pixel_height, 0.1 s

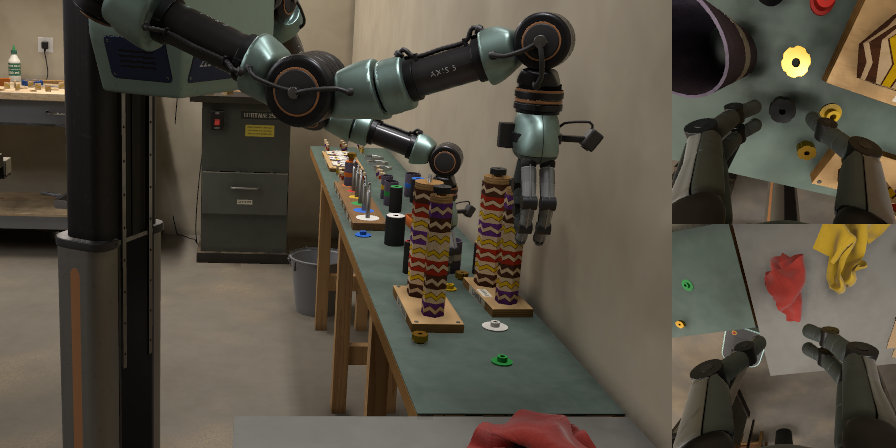R 257 269 1113, 0 100 0, 1 0 -100, 40, tips 0 -29 145, 12 28 147, -12 28 147. L 256 555 1908, 0 100 0, 39 0 -92, 49, tips 0 33 145, 12 -32 146, -12 -33 146. Base. Camera 594, 1 24 97, 100 -5 0

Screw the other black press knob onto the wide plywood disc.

R525225326500500500501t500500500i500500500m500500499 L437268026500500500499t500501500i500500500m500501500 B500500500
